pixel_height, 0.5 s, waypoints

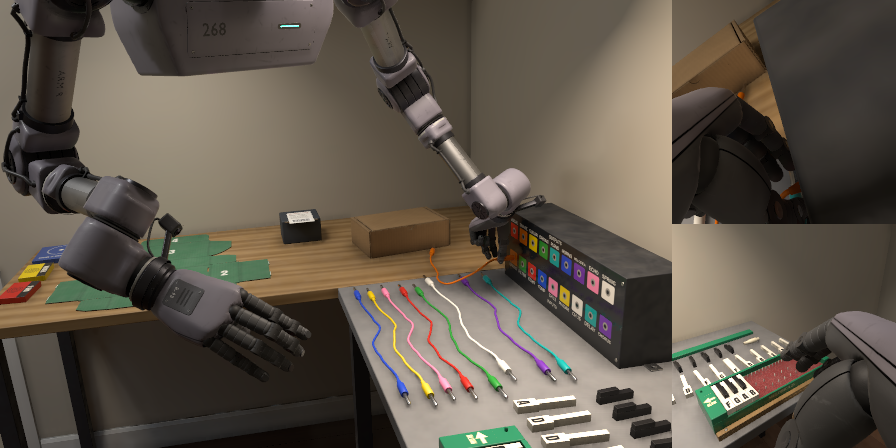R -104 344 676, 58 75 33, 68 -21 -71, 96, tips 15 -12 123, 26 105 124, 5 106 125, -16 106 122, -40 102 103. L 359 525 1386, 8 100 2, 26 0 -97, 23, tips 15 -28 124, 22 -66 125, 5 -66 125, -11 -40 66, -27 -37 60. Base. Camera 596, -2 29 96, 100 6 0

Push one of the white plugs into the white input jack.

Rt500500500i500500500r500500500 L489248093500501500499t500501501i500500500m500500500r500500499l500500499 B500500500
